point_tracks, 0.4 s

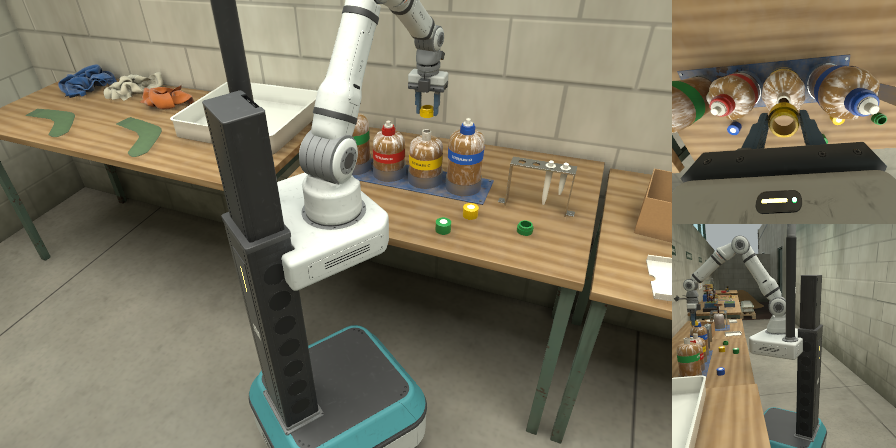R 284 -354 1619, 8 79 61, 89 21 -40, 44. Base. Camera 966, -8 -80 -60
0: (427.2, 71.9, 1.547)
1: (416.5, 108.0, 1.632)
2: (436.3, 110.5, 1.607)
base: (0.000, 0.000, 0.000)

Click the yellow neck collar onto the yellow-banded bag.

0: (426.7, 87.0, 1.576)
1: (417.7, 121.9, 1.659)
2: (434.1, 124.1, 1.638)
